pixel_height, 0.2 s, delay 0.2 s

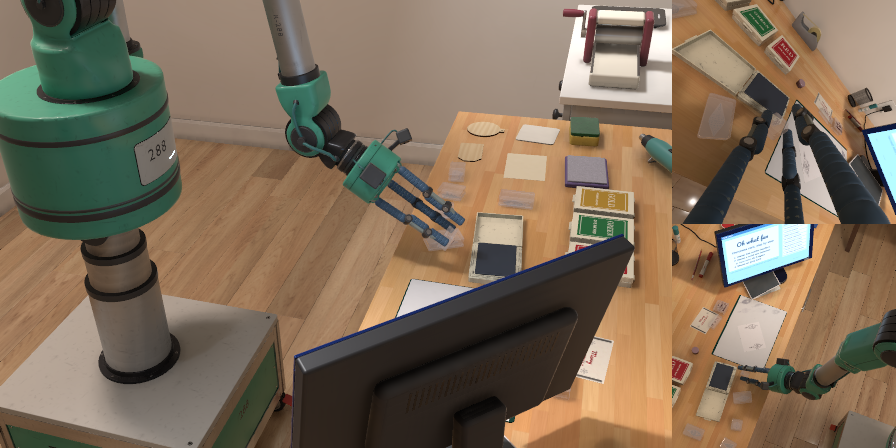R 167 739 1161, 79 53 -31, 49 -85 -20, 37. Camera 826, -2 53 85, 100 4 0

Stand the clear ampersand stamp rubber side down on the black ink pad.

R465228085513499533497
